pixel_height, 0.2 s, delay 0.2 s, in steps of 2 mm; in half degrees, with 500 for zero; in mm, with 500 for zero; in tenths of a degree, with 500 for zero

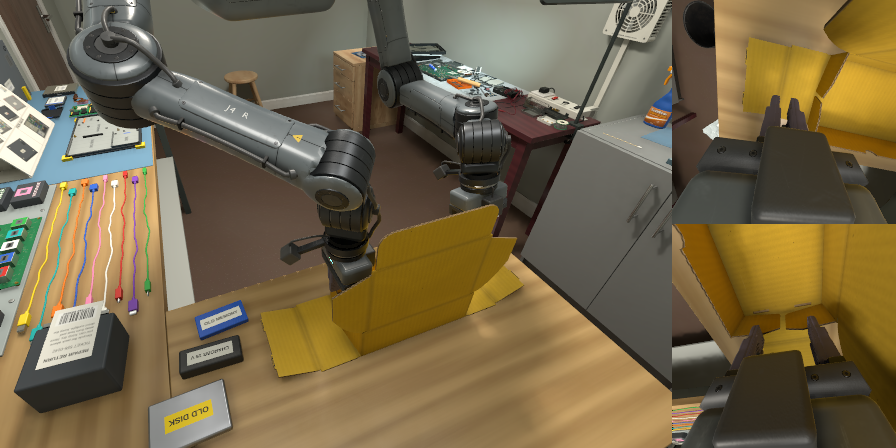R 16 507 403, 1 100 0, 39 -1 -92, 64. L 282 485 528, 16 97 -17, -91 7 -41, 14. Base. Camera 1437, 0 64 77, 100 0 0

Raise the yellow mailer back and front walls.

R342299461501500501501 L496238478470499481497 B500500500
